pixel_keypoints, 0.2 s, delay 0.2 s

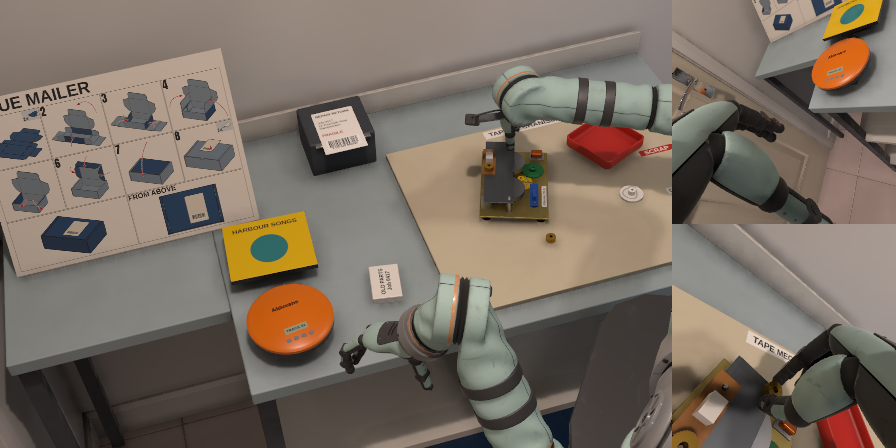R 303 -147 1729, 8 69 72, 14 -72 68, 5, tips 13 27 104, 13 52 105, 5 37 62. L 67 187 1252, 8 70 71, 91 23 -33, 81, tips 13 10 103, 18 -89 104, 3 -89 105. Base. Camera 1222, -8 -70 -71

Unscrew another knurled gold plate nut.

R676291499677377501669370497t501510497i502490496m500500495 L547629499589736500515703500 B500500500
